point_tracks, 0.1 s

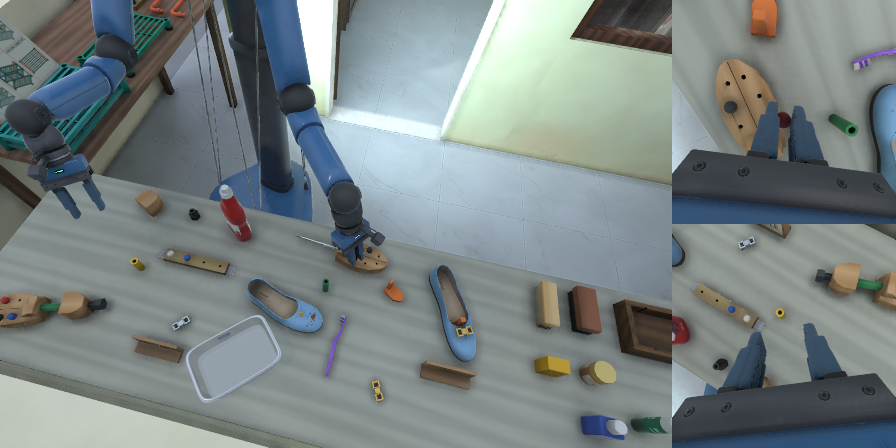R -602 -38 856, 18 83 53, -89 36 -27, 45. L 54 93 971, 15 69 71, -76 54 -36, 17. Base. Camera 980, 5 -51 -86
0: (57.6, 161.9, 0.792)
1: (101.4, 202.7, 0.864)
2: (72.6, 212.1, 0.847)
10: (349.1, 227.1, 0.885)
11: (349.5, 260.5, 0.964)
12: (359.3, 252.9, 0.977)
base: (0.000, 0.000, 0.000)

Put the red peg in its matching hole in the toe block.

0: (57.6, 161.8, 0.792)
1: (101.3, 202.7, 0.864)
2: (72.5, 212.1, 0.847)
10: (359.5, 226.5, 0.901)
11: (361.9, 257.9, 0.982)
12: (367.0, 253.7, 0.989)
